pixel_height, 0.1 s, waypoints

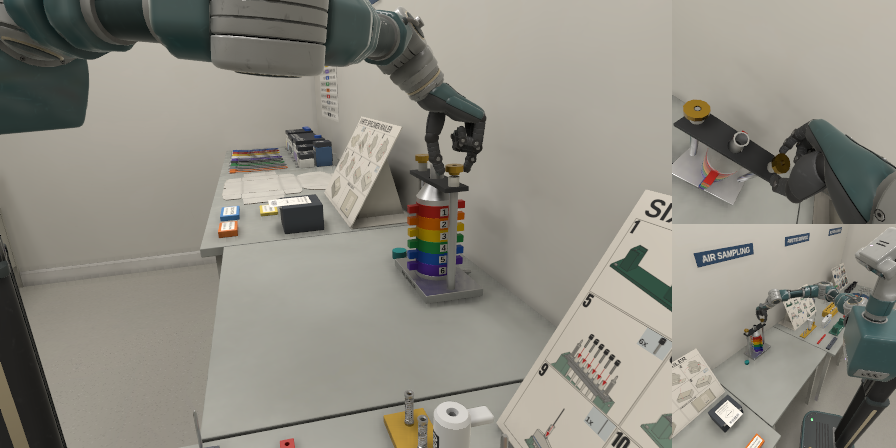R 189 145 724, 0 100 0, 98 0 18, 20, tips 14 23 124, 18 70 125, 6 45 69, -10 42 62, -21 41 56. Base. Camera 388, -2 31 95, 100 5 0

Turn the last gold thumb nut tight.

R453165243500500500496t486505500i512496500m500500499r500500500l500500500 B500500499
